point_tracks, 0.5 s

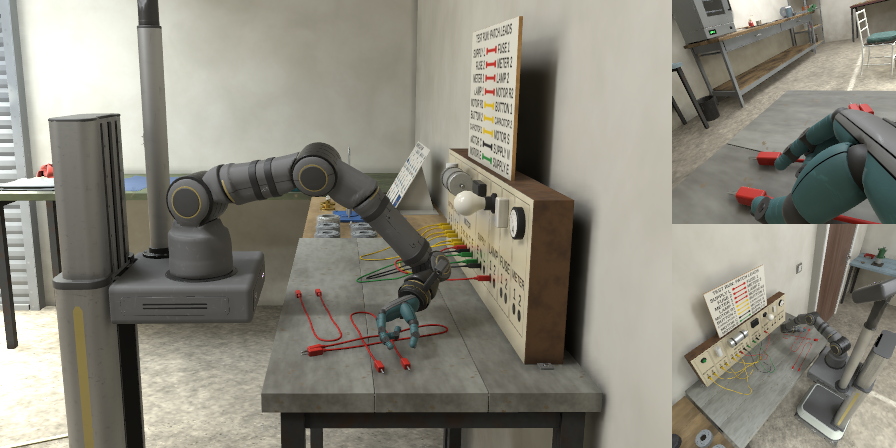R 118 217 1233, 14 69 -71, -99 4 -16, 18, tips 13 18 104, 13 60 105, 6 37 62. Base. Camera 499, 0 -98 -21
0: (387.3, 291.7, 1.318)
1: (410.1, 341.5, 1.236)
2: (390.0, 342.8, 1.230)
3: (0.013, 0.018, 0.104)
4: (0.013, 0.060, 0.105)
5: (0.006, 0.037, 0.062)
base: (0.000, 0.000, 0.000)

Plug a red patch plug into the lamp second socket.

0: (389.9, 307.6, 1.301)
1: (411.8, 359.2, 1.218)
2: (394.3, 360.4, 1.213)
3: (0.013, 0.022, 0.104)
4: (0.013, 0.055, 0.105)
5: (0.005, 0.036, 0.062)
